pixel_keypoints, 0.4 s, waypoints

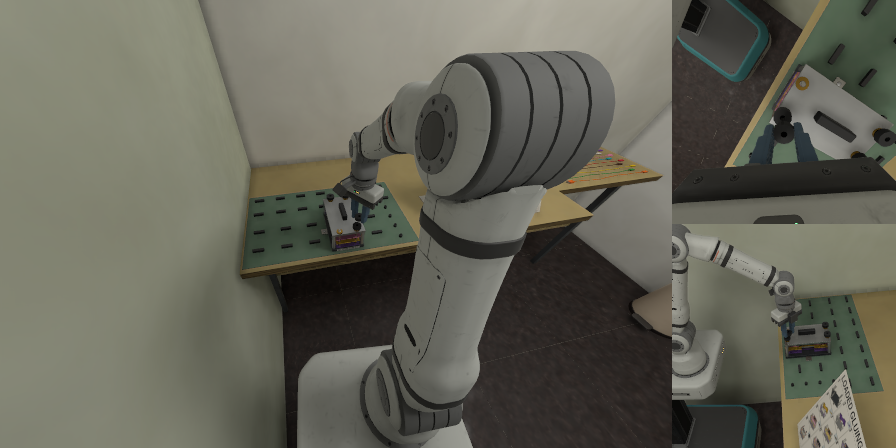R 72 -24 686, 0 70 72, -75 -48 47, 25. Camera 1456, 0 -70 -72

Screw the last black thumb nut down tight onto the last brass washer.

R508447489513494507502495474
